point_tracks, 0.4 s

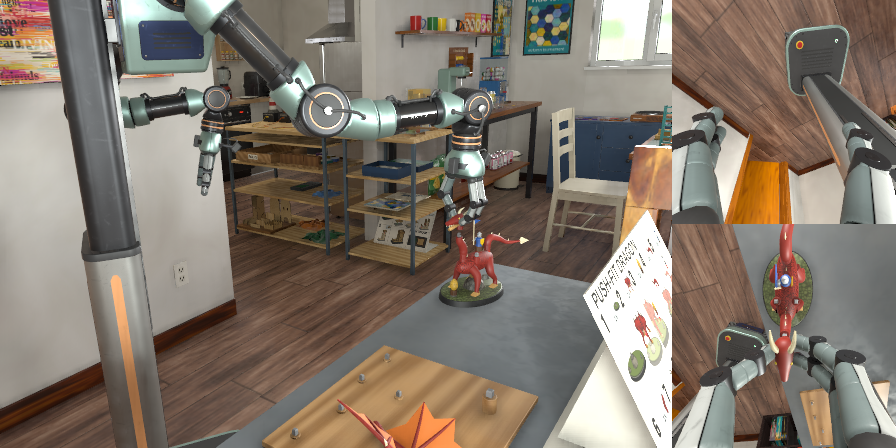R 268 -17 1172, -1 95 33, 67 25 -70, 15, tips 0 -17 145, 12 15 146, -12 15 147. L -359 -105 1477, -18 97 19, 25 23 -94, 126, tips 0 75 145, 12 -74 147, -12 -74 147. Base. Camera 1323, -3 -96 -29
0: (463.5, 160.5, 1.133)
1: (452.2, 213.2, 1.184)
2: (465.6, 217.0, 1.160)
3: (0.000, -0.017, 0.145)
4: (0.012, 0.015, 0.146)
5: (-0.012, 0.015, 0.147)
10: (209.2, 140.8, 1.455)
11: (203.7, 189.1, 1.408)
12: (202.8, 180.5, 1.546)
13: (0.000, 0.075, 0.145)
14: (0.012, -0.074, 0.147)
15: (-0.012, -0.074, 0.147)
base: (0.000, 0.000, 0.000)

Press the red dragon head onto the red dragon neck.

0: (463.5, 164.1, 1.135)
1: (455.0, 217.3, 1.182)
2: (462.7, 219.5, 1.167)
3: (0.000, 0.003, 0.136)
4: (0.012, 0.000, 0.139)
5: (-0.012, -0.003, 0.140)
10: (209.1, 140.8, 1.455)
11: (203.7, 189.1, 1.408)
12: (202.8, 180.5, 1.546)
